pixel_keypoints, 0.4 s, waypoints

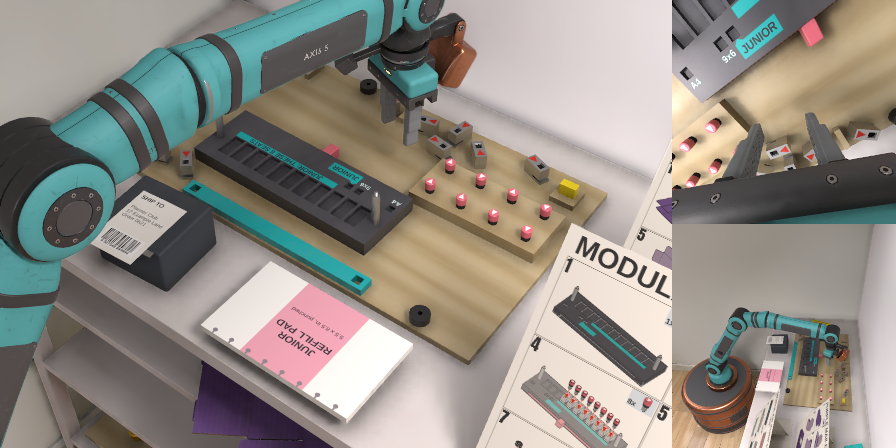R 93 -144 1436, 1 70 71, -50 -62 61, 49. Camera 1820, -1 -70 -71

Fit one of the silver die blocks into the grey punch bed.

R651264504648387502639342506
